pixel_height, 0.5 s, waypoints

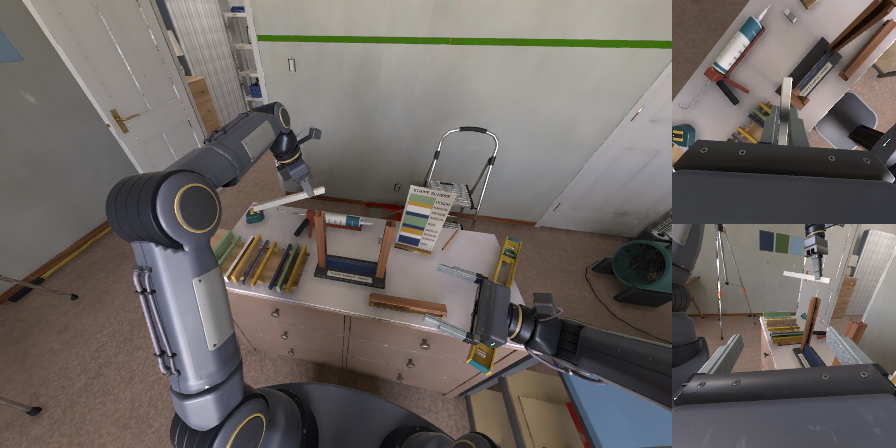R 214 428 246, -87 7 48, 46 -18 87, 110. L -81 385 556, 29 95 14, 43 1 -91, 11. Base. Camera 740, 0 68 73, 100 0 0

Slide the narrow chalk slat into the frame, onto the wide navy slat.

R437292311 L372210319500571500489 B500500500
